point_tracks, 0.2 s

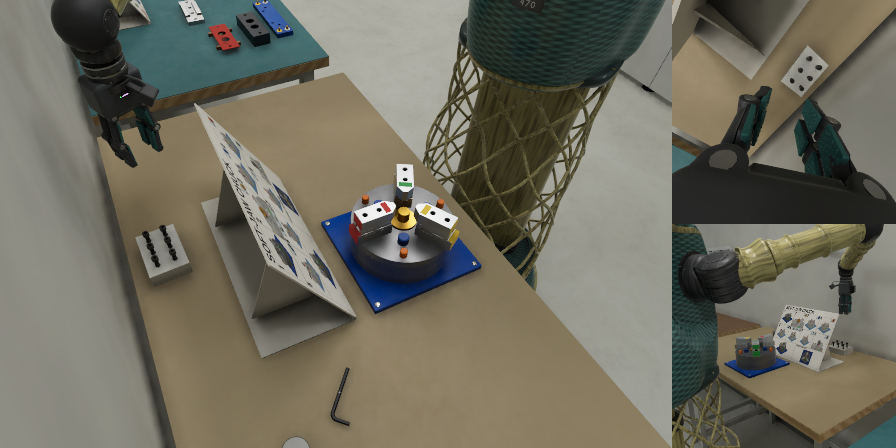R -354 -140 872, 1 65 76, -65 58 -49, 43. Base. Camera 832, 1 -65 -76
0: (112.5, 86.2, 0.780)
1: (151.0, 135.6, 0.887)
2: (121.0, 153.3, 0.856)
base: (0.000, 0.000, 0.000)

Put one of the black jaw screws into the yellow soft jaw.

0: (118.1, 120.0, 0.832)
1: (154.4, 164.2, 0.937)
2: (123.4, 179.1, 0.910)
